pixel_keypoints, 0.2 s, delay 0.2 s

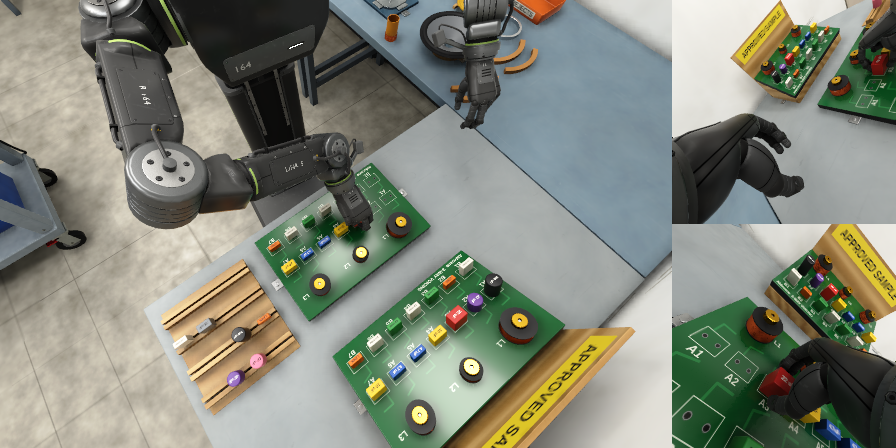R 53 -17 730, 2 35 94, 60 74 -29, 25, tips 12 20 104, 20 57 105, 6 57 105, -8 36 47, -18 35 43. L 282 -244 673, 1 35 94, -25 -91 34, 39, tips 12 -14 105, 20 -65 106, 5 -65 105, -8 -33 56, -18 -32 50. Base. Camera 702, -2 -35 -94

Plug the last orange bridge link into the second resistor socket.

R516458435509483444519501446t501501500i500500500m500500501r500499506l501498506 L649269500619319502631353499t500500500i500500500m500499500l500500500 B500500500
